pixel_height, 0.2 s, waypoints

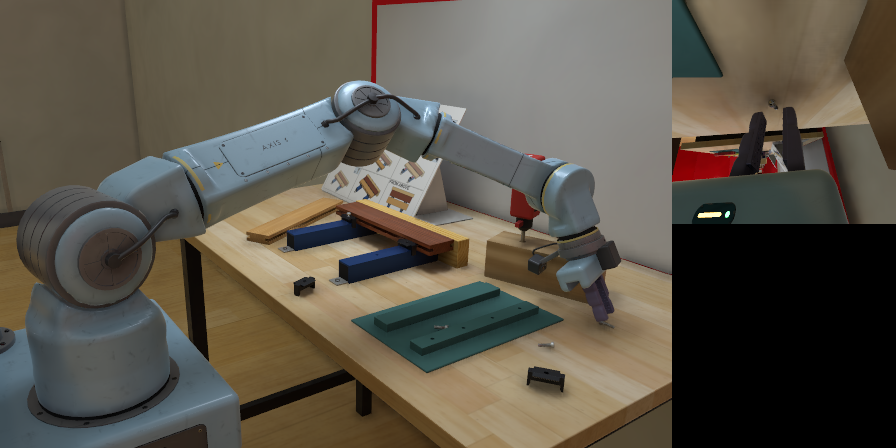R 411 404 839, 36 89 -28, 63 -1 78, 21. Base. Camera 431, 0 31 95, 100 0 0

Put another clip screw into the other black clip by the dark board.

R603315014 B500500500
